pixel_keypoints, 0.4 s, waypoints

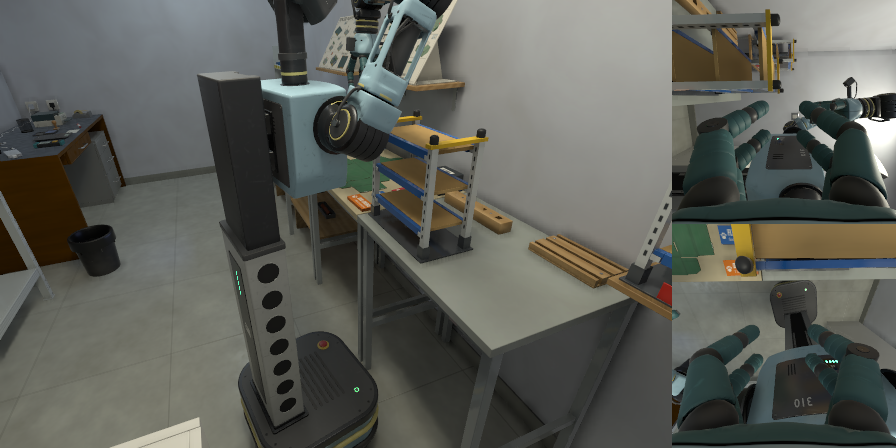R 73 -375 978, -4 89 45, 35 43 -83, 49, tips 19 -33 131, 19 33 131, -19 33 131, -19 -33 131. L 16 -402 1199, 65 35 -68, -5 -87 -49, 31, tips 19 23 131, 19 -23 131, -19 -23 131, -19 23 130. Base. Camera 1350, -3 -88 -47

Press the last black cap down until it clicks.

R529224499519294502531299494t500500500i500499500m500500500r500500500 L482316500503312502504331498i500499500m500500500r500501500 B500500500
